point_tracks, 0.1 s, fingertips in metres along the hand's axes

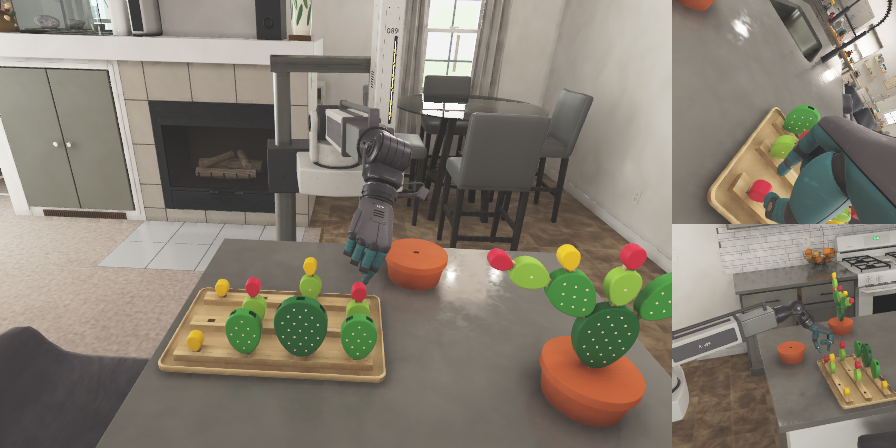R 54 92 790, -29 86 42, -3 43 -90, 8, tips 15 28 122, 16 65 122, 7 36 87, -8 31 78, -18 32 70. Base. Camera 507, 2 -90 -43
0: (385.7, 216.5, 0.740)
1: (363.7, 268.6, 0.803)
2: (364.2, 276.6, 0.778)
3 thumb: (0.015, 0.028, 0.122)
4 index: (0.016, 0.065, 0.122)
5 middle: (0.007, 0.036, 0.087)
6 ring: (-0.008, 0.031, 0.078)
7 little: (-0.018, 0.032, 0.070)
base: (0.000, 0.000, 0.000)

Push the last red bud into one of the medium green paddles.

0: (381.1, 228.5, 0.751)
1: (359.7, 279.4, 0.812)
2: (360.0, 286.7, 0.790)
3 thumb: (0.015, 0.032, 0.122)
4 index: (0.015, 0.065, 0.123)
5 middle: (0.006, 0.036, 0.087)
7 little: (-0.018, 0.033, 0.070)
